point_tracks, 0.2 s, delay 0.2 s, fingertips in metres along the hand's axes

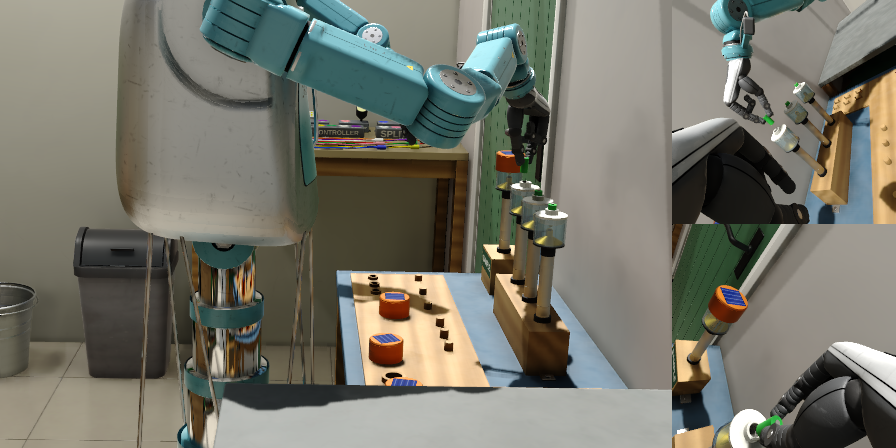R 331 -118 1787, -3 96 27, 75 -16 65, 2, tips 15 35 125, 16 57 126, 7 45 63. L 157 -168 1972, 14 99 6, -62 4 78, 6, tips 15 -32 124, 16 -62 126, 6 -43 74. Base. Camera 1404, 3 -97 -26
0: (529.9, 87.0, 1.755)
1: (520.4, 156.2, 1.780)
2: (528.2, 154.8, 1.794)
3 thumb: (0.015, 0.035, 0.125)
4 index: (0.016, 0.057, 0.126)
5 middle: (0.007, 0.045, 0.063)
10: (407.8, 74.1, 1.965)
11: (411.9, 136.8, 1.982)
12: (421.0, 135.4, 1.962)
13 thumb: (0.015, -0.032, 0.124)
14 index: (0.016, -0.062, 0.126)
15 middle: (0.006, -0.043, 0.074)
base: (0.000, 0.000, 0.000)

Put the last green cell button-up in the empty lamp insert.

0: (531.2, 92.8, 1.763)
1: (522.7, 161.6, 1.789)
2: (529.7, 160.2, 1.802)
3 thumb: (0.016, 0.047, 0.121)
4 index: (0.018, 0.045, 0.122)
10: (407.9, 74.0, 1.965)
11: (412.0, 136.6, 1.982)
12: (421.1, 135.2, 1.962)
